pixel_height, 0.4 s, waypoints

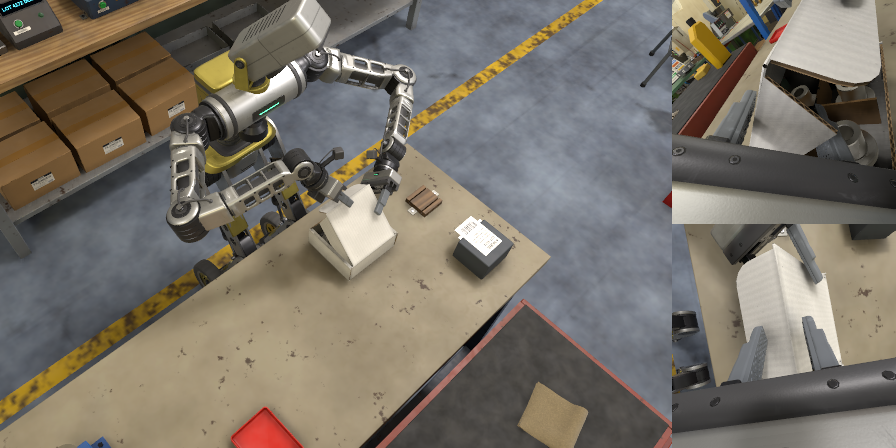R 119 1251 947, 58 80 14, 65 -34 -68, 39. L 201 1317 961, -33 20 -92, -61 69 38, 58. Base. Camera 1429, 7 82 57, 100 -8 0

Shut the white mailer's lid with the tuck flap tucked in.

R343203166499500500500 L376192125502499502503 B500500500
